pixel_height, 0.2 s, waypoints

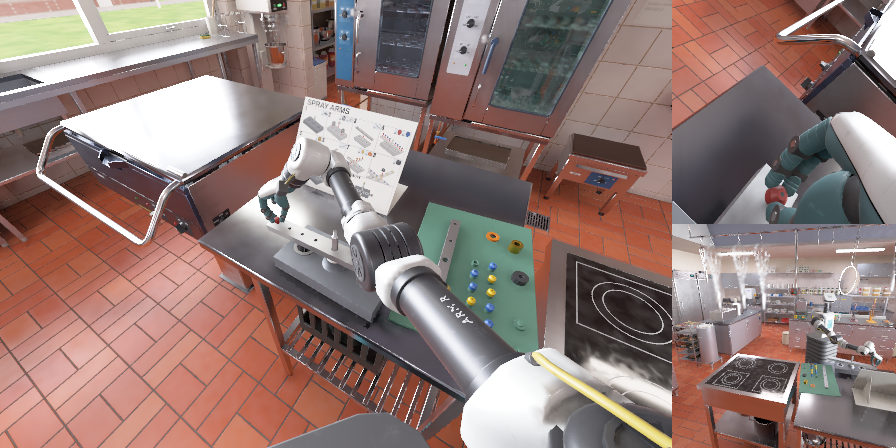R -163 519 567, 0 100 -6, -94 2 33, 8, tips 12 34 124, 24 57 125, 6 59 125, -10 43 56, -22 41 51. Base. Head -17 44. Camera 622, 0 69 72, 100 0 0

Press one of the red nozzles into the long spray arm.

R277221091499500498492t505521492i497488495m500490496r500500500l501499501 B500500500 E500500
